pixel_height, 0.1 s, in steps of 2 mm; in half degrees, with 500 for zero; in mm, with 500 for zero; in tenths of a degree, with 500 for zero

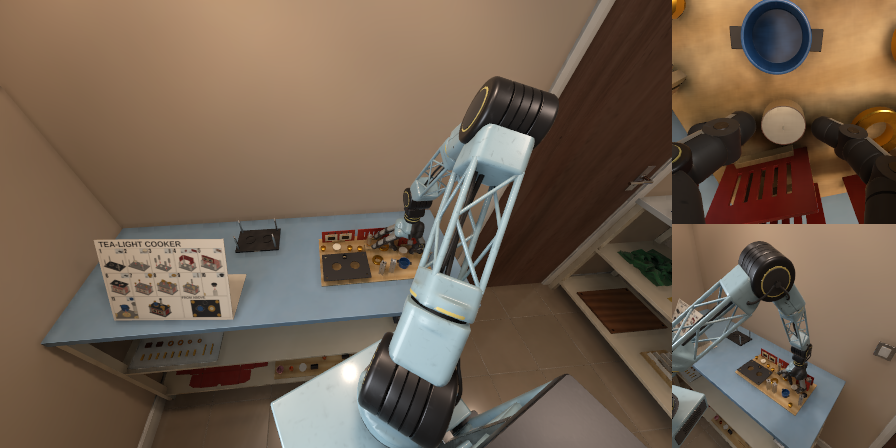R 293 846 708, 0 100 -1, -97 1 24, 47, tips 0 -37 176, 30 125 157, 0 34 178, -30 125 157. Base. Camera 1758, 0 70 71, 100 0 0

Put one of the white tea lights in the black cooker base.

R403247456500501500491t500506500i500500500m500495500r500500501 B500500500
